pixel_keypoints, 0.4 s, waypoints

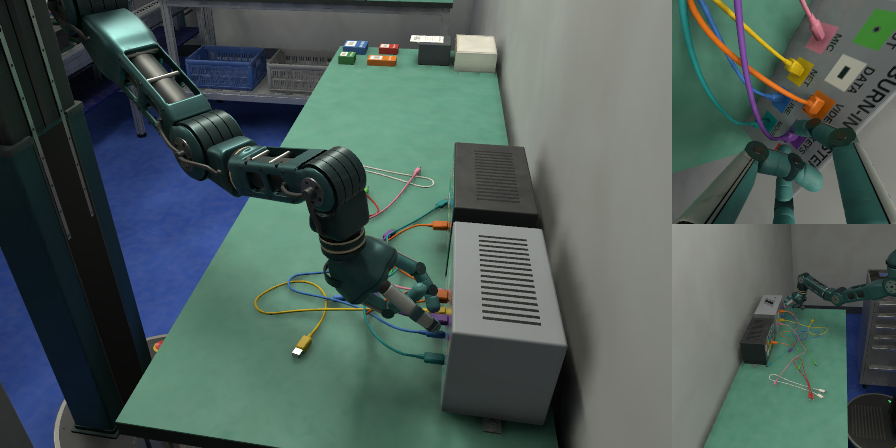R 121 128 774, 74 61 27, 65 -57 -50, 32, tips 0 30 107, 18 10 153, -20 11 153. Base. Camera 1488, -1 -83 -56

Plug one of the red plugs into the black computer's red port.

R501552503554642501577616504i500500500m500500500 B500500500
